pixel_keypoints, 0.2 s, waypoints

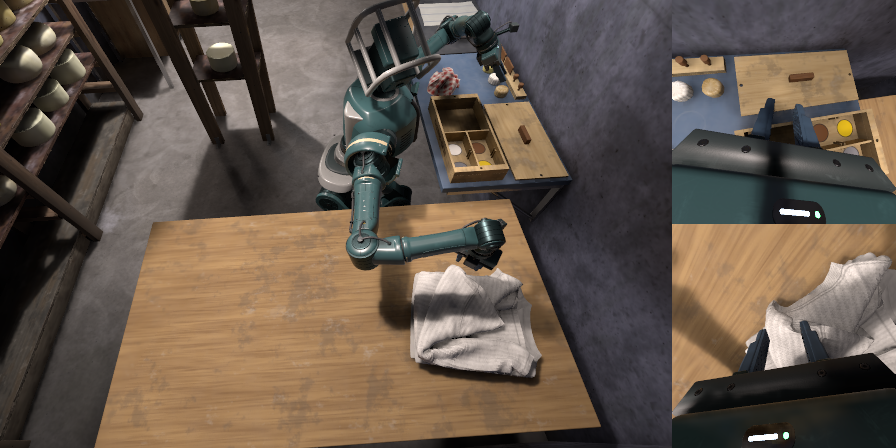R 387 112 997, 11 41 90, 84 45 -31, 44. L 586 -523 1199, 64 54 54, -28 82 -49, 26. Base. Camera 1060, -3 -52 -85

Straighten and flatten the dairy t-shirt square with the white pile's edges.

R640531505619547504640561504 L651236500664283500664271500 B500500500
